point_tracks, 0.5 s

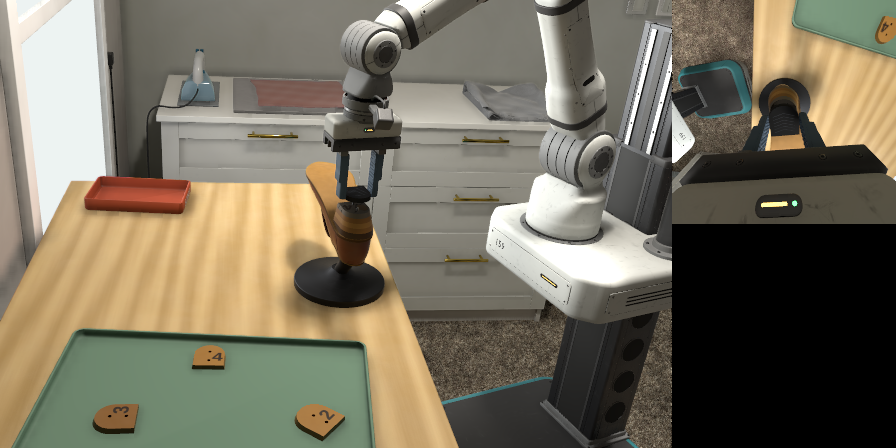R 34 -55 1179, -8 90 43, -94 8 -34, 42. Base. Camera 653, 7 -90 -43
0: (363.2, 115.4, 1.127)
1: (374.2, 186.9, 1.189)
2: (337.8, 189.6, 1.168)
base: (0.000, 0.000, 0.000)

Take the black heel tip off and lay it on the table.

0: (363.3, 113.6, 1.126)
1: (371.6, 185.4, 1.187)
2: (341.0, 187.7, 1.169)
